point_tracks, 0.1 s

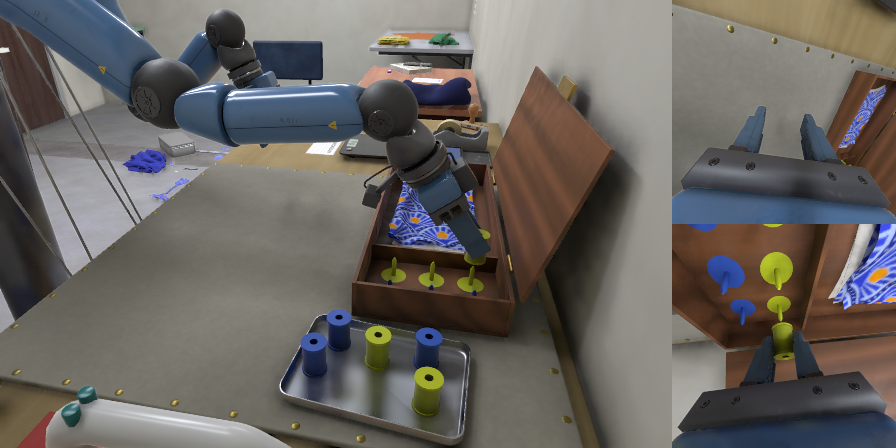R 195 23 639, 59 73 35, 8 -48 87, 28. L -128 -185 960, 38 85 37, 90 -25 -36, 50. Base. Camera 411, -1 -88 -48
0: (429.6, 173.9, 0.597)
1: (477.1, 248.4, 0.617)
2: (470.6, 230.9, 0.660)
10: (248.8, 80.8, 0.915)
11: (288.7, 130.0, 0.947)
12: (260.6, 140.6, 0.972)
base: (0.000, 0.000, 0.000)

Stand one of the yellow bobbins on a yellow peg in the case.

0: (428.8, 177.4, 0.600)
1: (476.1, 250.6, 0.622)
2: (470.2, 234.3, 0.661)
10: (248.5, 80.7, 0.915)
11: (288.5, 130.0, 0.946)
12: (260.4, 140.6, 0.972)
base: (0.000, 0.000, 0.001)
